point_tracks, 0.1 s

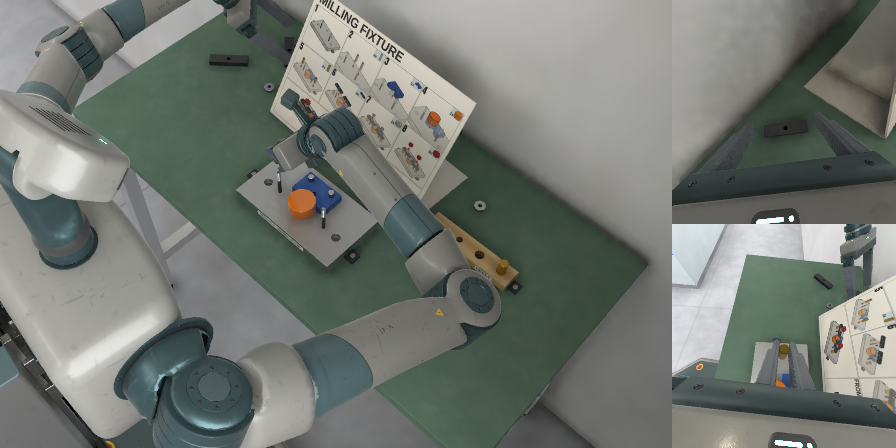R -113 -144 1437, -44 0 90, 76 -54 37, 17. L -115 -428 1736, 64 39 66, 4 84 -54, 112. Camera 2124, 2 -54 -84
0: (301.4, 141.9, 1.329)
1: (268.8, 152.8, 1.430)
2: (283.9, 143.2, 1.443)
10: (248.6, 8.4, 1.657)
11: (285.6, 59.0, 1.701)
12: (285.6, 18.9, 1.772)

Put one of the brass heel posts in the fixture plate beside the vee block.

0: (290.9, 148.1, 1.364)
1: (261.1, 158.0, 1.465)
2: (268.6, 152.3, 1.473)
10: (248.5, 8.3, 1.657)
11: (285.6, 59.0, 1.700)
12: (285.5, 18.8, 1.771)
